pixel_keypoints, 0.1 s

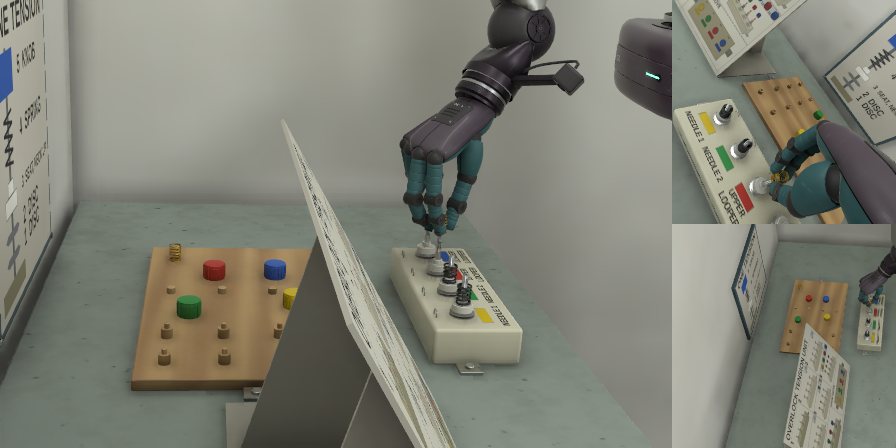R 119 -5 1118, -5 95 30, -80 14 -59, 7, tips 15 35 124, 24 57 126, 6 57 125, -10 42 56, -22 42 51. Base. Camera 423, 5 -95 -30

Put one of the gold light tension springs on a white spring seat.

R612341501609494499596498502t501510497i498495499m500496498r500500501l501499501 B500500500
